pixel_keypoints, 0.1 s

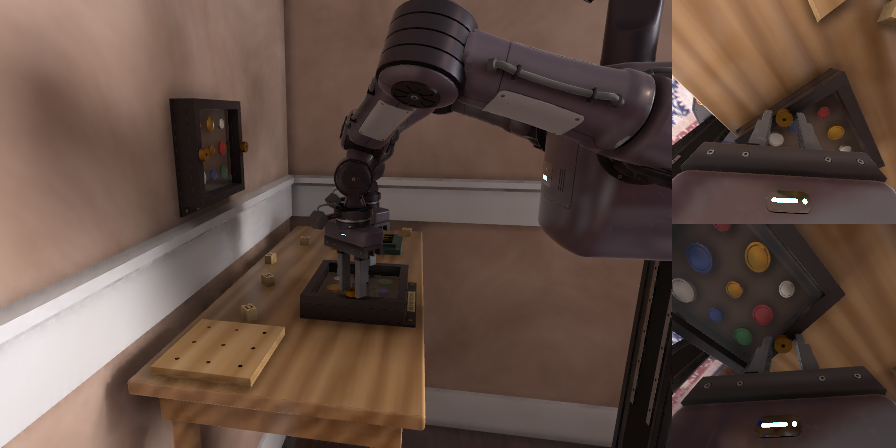R 66 78 1004, 1 97 24, -63 -19 76, 32. L 31 118 817, 0 97 24, -64 -18 75, 34. Base. Camera 383, 0 -97 -25

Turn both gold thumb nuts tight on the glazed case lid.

R528473500538551509517547491 L516504501504591498527602506 B500500500
